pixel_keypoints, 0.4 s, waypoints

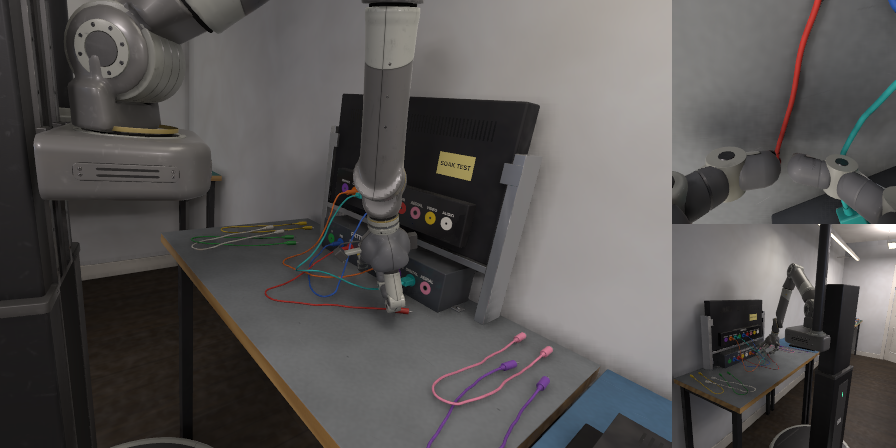R 112 163 781, 11 89 45, -15 -43 89, 4, tips 0 -15 158, 30 125 157, 0 13 160, -30 122 159. Base. Camera 391, 11 -95 -28

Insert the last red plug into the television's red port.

R547547503552626496548610510t500494500i500500500m500506500r500504496 B500500500
